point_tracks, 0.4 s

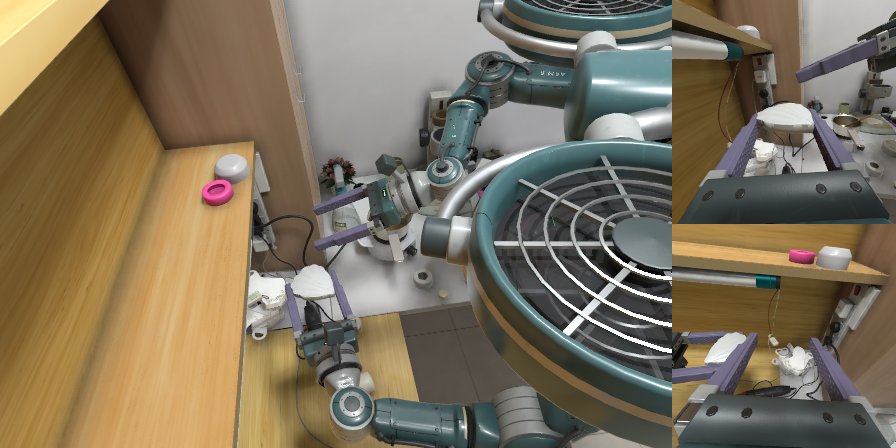R -26 4 739, -90 33 27, -5 -71 71, 77. L -42 105 717, -28 -66 70, 95 -28 11, 67. Camera 852, -12 -70 -70
0: (383.5, 201.7, 0.707)
1: (320.9, 245.3, 0.705)
2: (319.7, 206.6, 0.773)
10: (329.2, 343.7, 0.633)
11: (334.7, 276.5, 0.722)
12: (286.3, 291.3, 0.712)

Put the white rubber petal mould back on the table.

0: (374.1, 233.9, 0.636)
1: (311.7, 287.1, 0.655)
2: (315.2, 241.4, 0.723)
10: (329.1, 343.9, 0.633)
11: (330.0, 278.0, 0.721)
12: (291.0, 290.0, 0.713)
